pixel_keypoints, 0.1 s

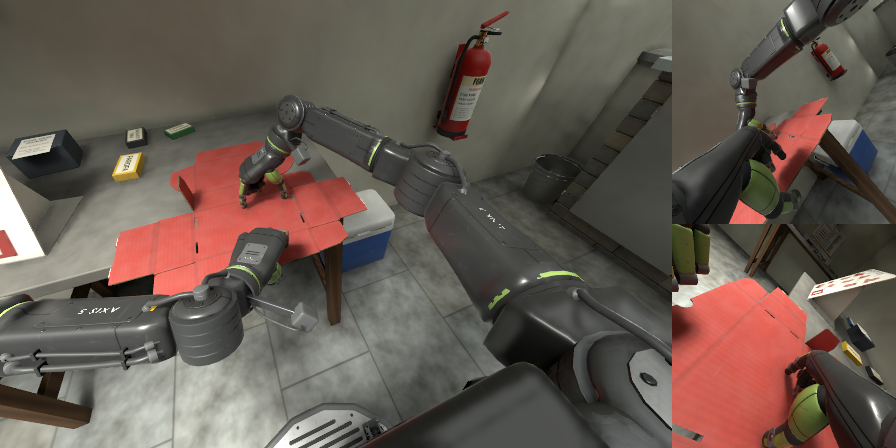R -178 -60 632, -3 64 77, -95 23 -23, 58, tips 12 -2 124, 15 97 126, 6 44 75, -10 40 66, -21 39 60. L -106 68 496, 2 29 96, -14 95 -28, 30, tips 15 -16 124, 15 -78 125, 6 -43 75, -10 -40 66, -21 -39 59. Base. Camera 426, 0 -70 -72

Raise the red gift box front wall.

R419407515443462511415470515t501503501i499500500m500500499r500500500l500500499 L428547547443573547448531538t500500500i500500500m500500500r500500500l500500500 B500500500
